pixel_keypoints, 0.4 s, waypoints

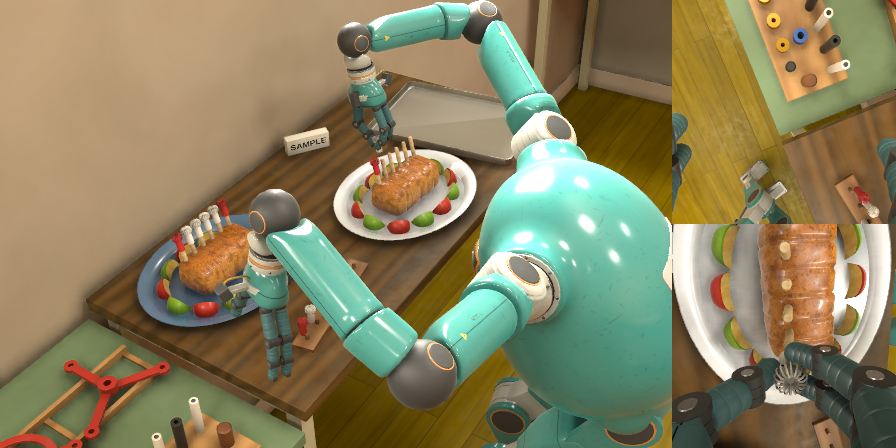R 90 -185 1933, 22 84 49, 75 18 -63, 3, tips 0 -10 145, 12 9 147, -12 11 147. L -122 177 1357, -15 81 56, -52 -55 66, 126, tips 0 75 145, 12 -74 147, -12 -74 147. Base. Camera 2048, -6 -79 -61

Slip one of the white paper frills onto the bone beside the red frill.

R531319507539391506545393508t500505498i500498499m500495498 L429579500 B500500500
